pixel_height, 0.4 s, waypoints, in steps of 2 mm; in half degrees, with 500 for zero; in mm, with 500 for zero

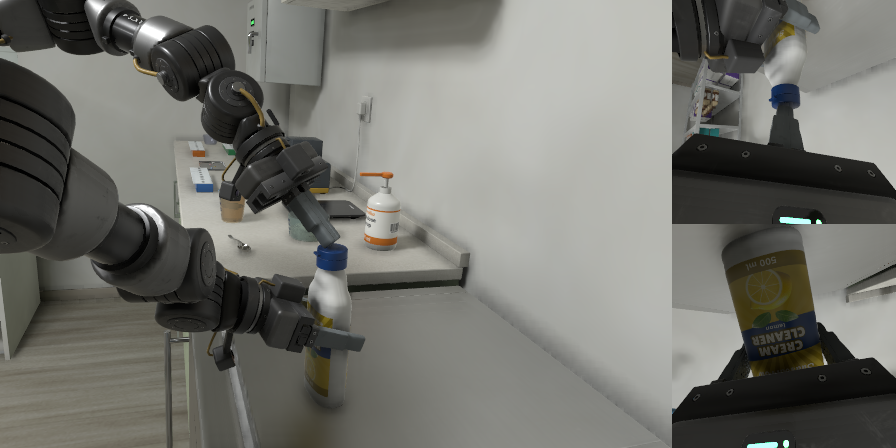R 29 327 626, 85 34 39, -42 0 91, 79. L 4 198 618, 65 69 -30, 59 -22 78, 0. Camera 1278, 2 28 96, 100 -7 0

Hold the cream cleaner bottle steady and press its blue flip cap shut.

R339326475500501500531 L324226546501500504500
